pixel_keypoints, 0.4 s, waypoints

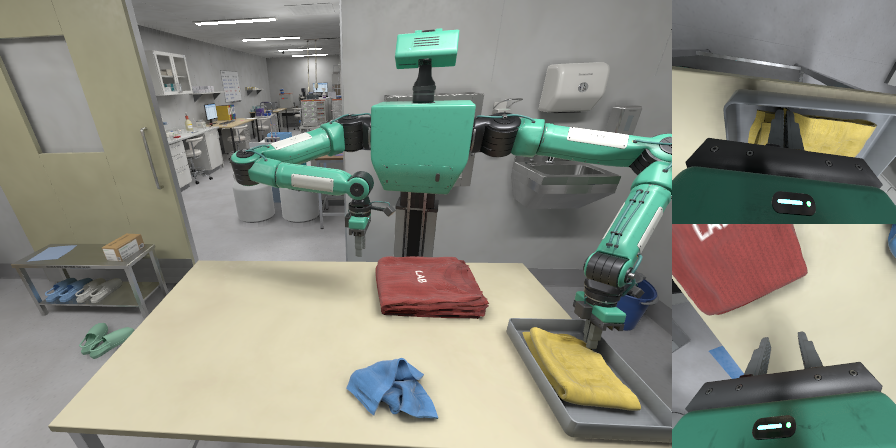R 78 78 967, 4 91 42, -27 41 -87, 41. L 668 311 804, 2 96 27, -10 27 -96, 3. Base. Camera 679, -4 -91 -42

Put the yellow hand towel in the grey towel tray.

R523483500525529500521542500 L758610508750673513742662521 B500500500
